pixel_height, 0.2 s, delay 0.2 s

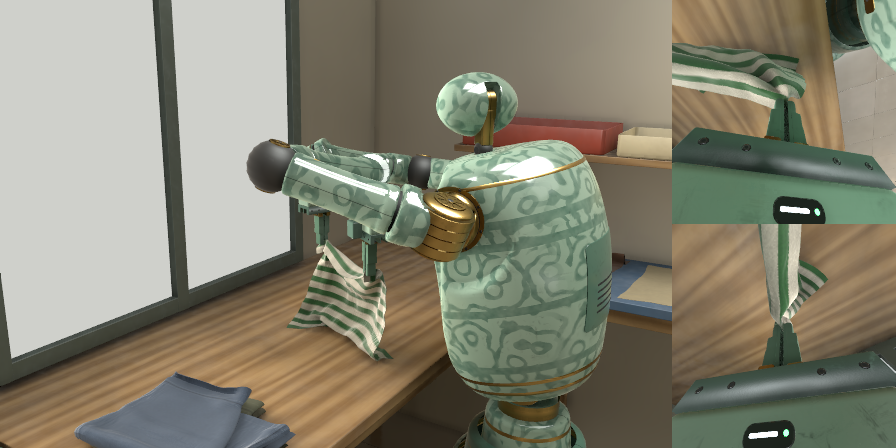R -38 483 1734, 0 100 -2, -80 -1 -59, 2. L 70 479 1474, 1 100 1, 38 1 -93, 3. Base. Camera 685, 0 25 97, 100 1 0

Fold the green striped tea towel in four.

R337221250494518498498 L367251253506518502503 B500500500
